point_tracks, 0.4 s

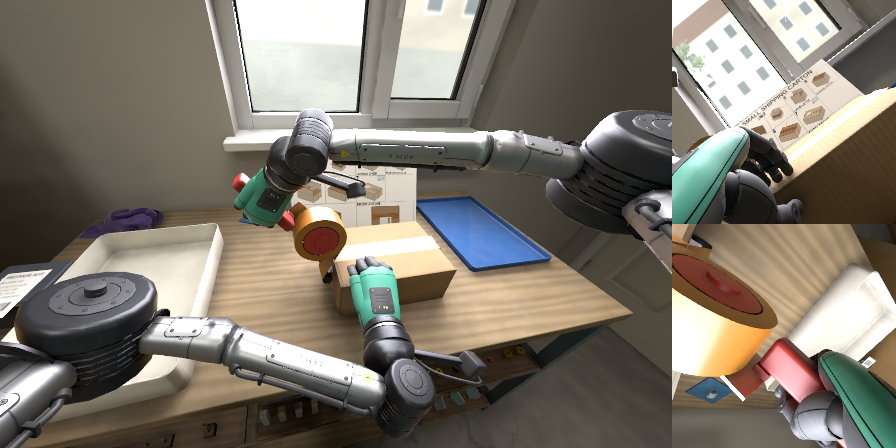R -143 -50 458, -40 -26 88, -44 89 6, 0, tips 23 67 106, 21 70 126, 5 31 80, -8 27 73, -16 25 75. L 74 121 457, -6 17 98, 1 99 -17, 27, tips 15 -26 124, 21 -67 125, 4 -68 125, -12 -68 122, -28 -70 109. Base. Head -12 26. Camera 469, 4 -80 -60
0: (274.6, 211.0, 0.352)
1: (267.0, 194.3, 0.457)
2: (262.9, 203.1, 0.458)
3: (0.023, 0.067, 0.106)
4: (0.021, 0.070, 0.126)
5: (0.005, 0.031, 0.080)
6: (-0.008, 0.027, 0.073)
7: (-0.016, 0.025, 0.075)
10: (389.1, 289.7, 0.339)
11: (371.8, 294.2, 0.454)
12: (371.0, 270.6, 0.461)
13: (0.015, -0.026, 0.124)
14: (0.021, -0.067, 0.125)
15: (0.004, -0.068, 0.125)
16: (-0.012, -0.068, 0.122)
17: (-0.028, -0.070, 0.109)
base: (0.000, 0.000, 0.000)
head: (-0.211, 0.449)

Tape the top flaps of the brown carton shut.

0: (257.2, 200.4, 0.338)
1: (253.0, 186.2, 0.443)
2: (248.7, 195.3, 0.444)
3: (0.025, 0.078, 0.096)
4: (0.021, 0.058, 0.124)
5: (0.006, 0.031, 0.075)
6: (-0.009, 0.028, 0.069)
7: (-0.011, 0.025, 0.071)
10: (389.1, 285.9, 0.336)
11: (371.8, 291.5, 0.450)
12: (371.0, 270.1, 0.458)
15: (0.004, -0.059, 0.123)
16: (-0.012, -0.069, 0.122)
